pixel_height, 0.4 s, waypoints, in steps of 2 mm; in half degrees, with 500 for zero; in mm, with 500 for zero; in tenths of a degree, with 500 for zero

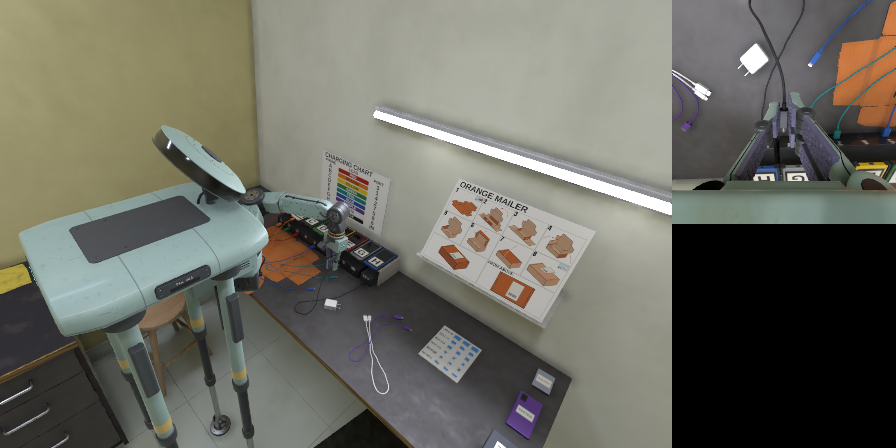R 56 895 1070, -1 100 -1, -67 1 74, 10. Base. Camera 1808, 4 55 84, 100 -8 0

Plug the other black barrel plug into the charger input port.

R341273407501491500496 B500500500
